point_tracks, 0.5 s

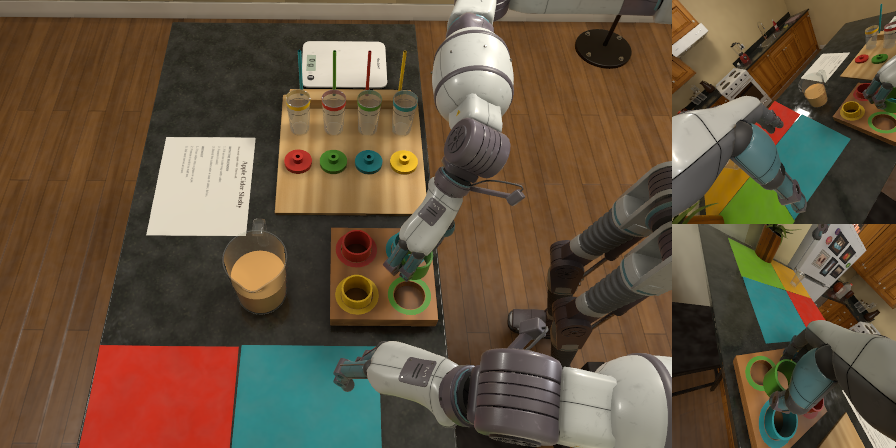R 154 65 1151, -5 49 87, -71 59 -38, 53, tips 23 20 153, 30 93 154, 6 93 155. L 88 235 835, 0 54 84, 90 36 -23, 119, tips 21 14 152, 30 -130 154, 6 -130 154. Base. Camera 1125, 1 -54 -84
0: (428.3, 226.6, 1.047)
1: (428.9, 245.9, 1.165)
2: (403.6, 269.3, 1.137)
3: (0.023, 0.020, 0.153)
4: (0.030, 0.093, 0.154)
5: (0.006, 0.093, 0.155)
10: (407.7, 363.9, 0.733)
11: (446.7, 415.6, 0.819)
12: (352.9, 372.5, 0.851)
13: (0.021, 0.014, 0.152)
14: (0.030, -0.130, 0.154)
15: (0.006, -0.130, 0.154)
base: (0.000, 0.000, 0.000)

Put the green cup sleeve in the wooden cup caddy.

0: (428.0, 256.8, 1.052)
1: (424.8, 275.1, 1.168)
2: (404.9, 293.9, 1.145)
3: (0.023, 0.031, 0.152)
4: (0.030, 0.087, 0.153)
5: (0.006, 0.089, 0.154)
10: (407.7, 364.3, 0.733)
11: (446.5, 415.8, 0.819)
12: (352.7, 372.6, 0.851)
